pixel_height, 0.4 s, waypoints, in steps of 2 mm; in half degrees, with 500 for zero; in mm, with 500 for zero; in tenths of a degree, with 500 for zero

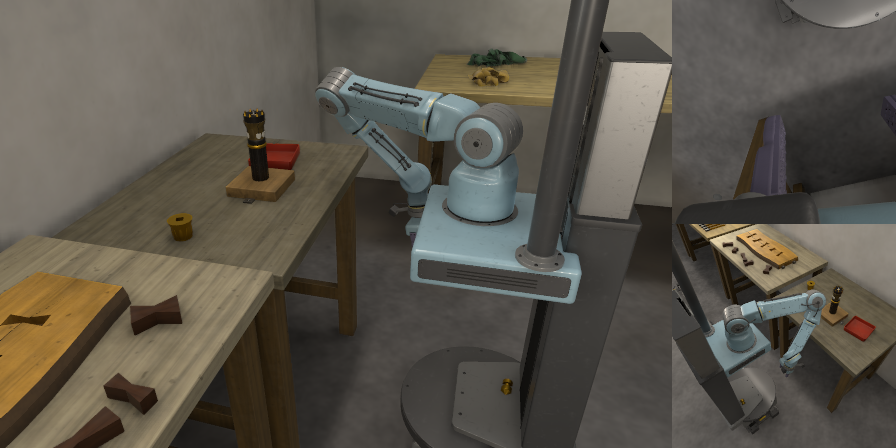R 235 800 1296, 16 98 -8, -43 -1 -90, 66. Base. Camera 1419, -1 49 87, 100 3 0

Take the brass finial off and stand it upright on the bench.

R460283261495500489501
